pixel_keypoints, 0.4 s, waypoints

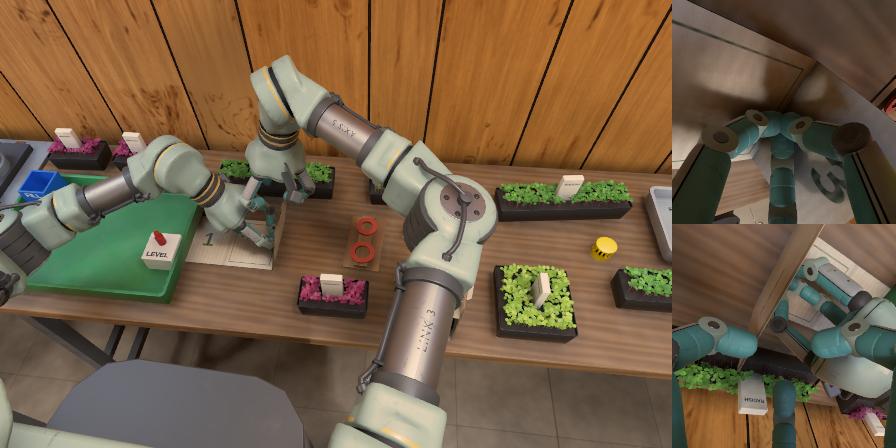R -115 -51 816, -18 54 82, -97 -22 -7, 42, tips 0 -29 132, 25 15 132, -25 14 133. L -125 27 894, 59 52 61, 51 -83 21, 0, tips 0 4 145, 5 -5 147, -5 -5 146. Base. Camera 759, -5 -58 -82

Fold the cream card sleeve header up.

R443390503456463503419451503t500500502i500500500m499500500 L395470499446506501434535495t500481488i473517477m526517479 B500500500
